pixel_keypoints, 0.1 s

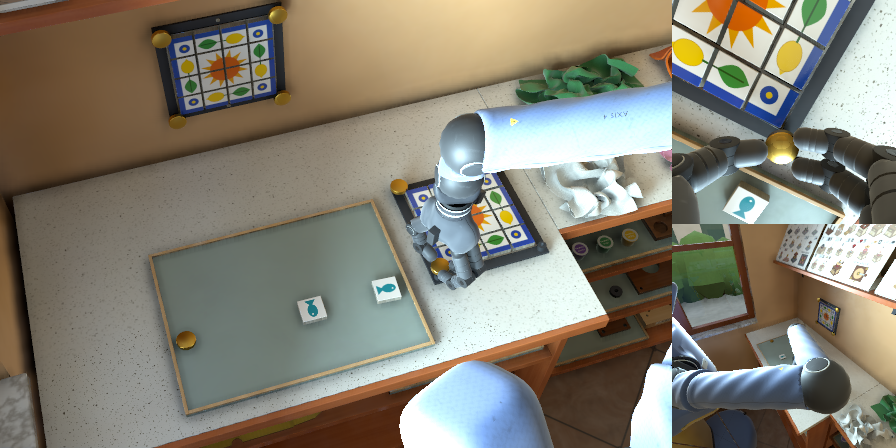R 189 77 1573, -1 59 81, 68 60 -42, 22, tips 0 -27 159, 15 18 160, -15 18 160. Base. Camera 1358, 1 -59 -81

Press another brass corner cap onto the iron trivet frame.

R611506501598557499609571503t500509496i500492496m500492496 B500500500
